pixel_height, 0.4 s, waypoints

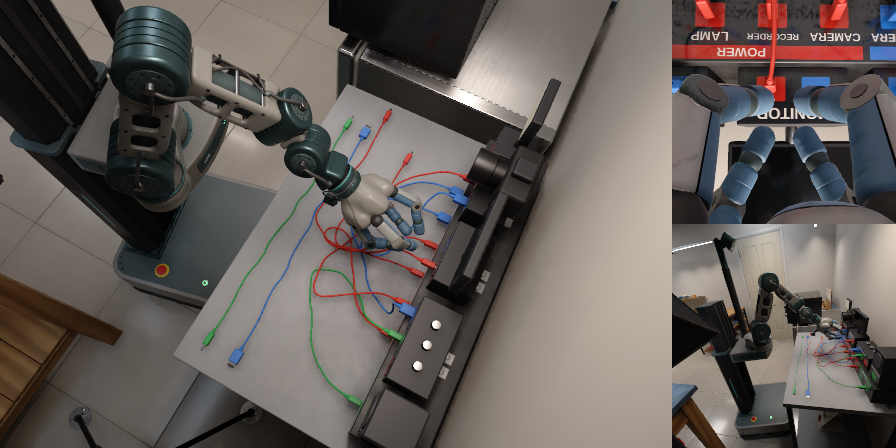R 151 876 334, 71 60 -36, 70 -57 44, 29, tips 0 -24 158, 24 0 157, 0 24 157, -24 0 158. Base. Camera 1035, 2 93 38, 100 -2 0

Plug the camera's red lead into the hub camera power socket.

R417251143500500500501t500499500i500500500m500500500r500500500 B500500500
